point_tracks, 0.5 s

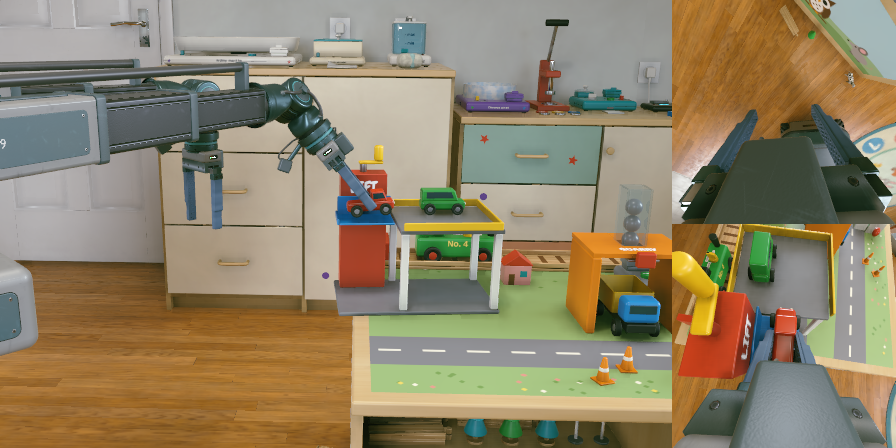R 61 -42 1357, 61 76 23, 5 26 -97, 29. L -261 -11 1428, -1 97 26, 69 20 -70, 80. Camera 1012, 1 -96 -26
0: (328.3, 150.8, 1.329)
1: (366.4, 197.6, 1.380)
2: (368.8, 203.5, 1.333)
10: (200.6, 157.3, 1.396)
11: (217.4, 222.2, 1.392)
12: (189.2, 212.6, 1.463)

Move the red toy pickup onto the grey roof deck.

0: (386.1, 151.9, 1.309)
1: (424.3, 198.3, 1.358)
2: (428.4, 203.7, 1.316)
10: (200.7, 157.4, 1.396)
11: (217.5, 222.3, 1.393)
12: (189.3, 212.7, 1.463)
